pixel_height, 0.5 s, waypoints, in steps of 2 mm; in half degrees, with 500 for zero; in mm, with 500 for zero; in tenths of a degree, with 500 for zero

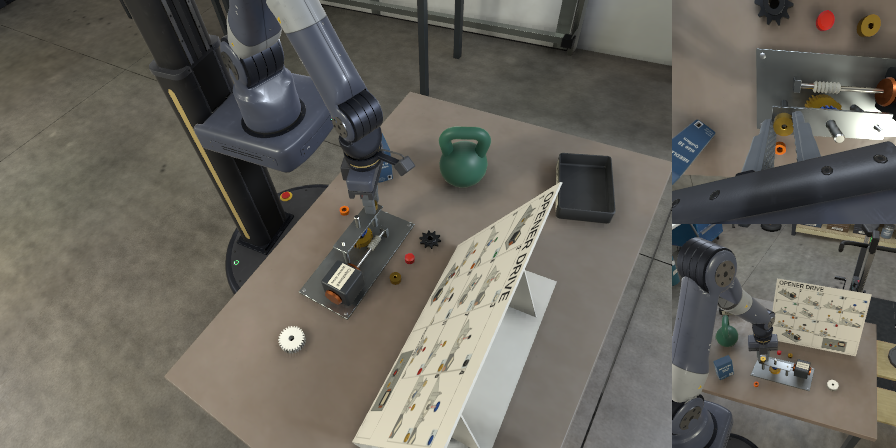R -49 725 628, 0 100 0, -25 0 -97, 22. Base. Camera 1541, -13 77 62, 99 17 0

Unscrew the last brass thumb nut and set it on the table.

R371201408499373500478 B500500500
